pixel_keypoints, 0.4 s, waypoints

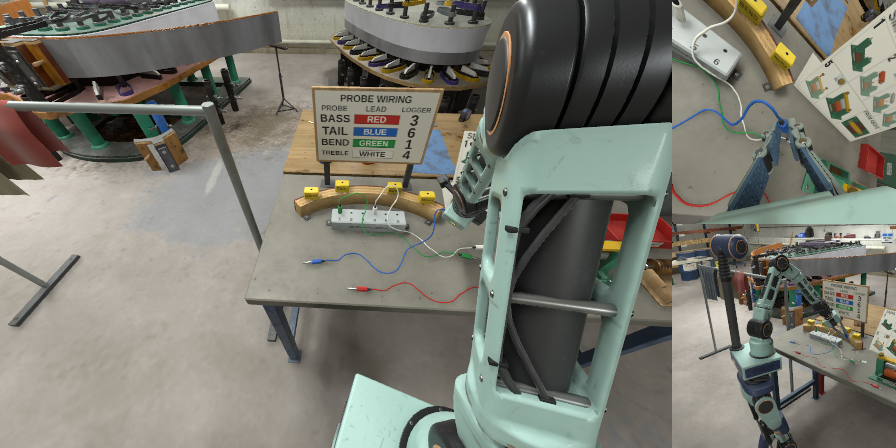R 361 -19 744, 32 14 94, 61 -79 -9, 14. Base. Camera 711, 0 -67 -74

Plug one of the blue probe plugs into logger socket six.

R604461544588472545594467548 B500500500
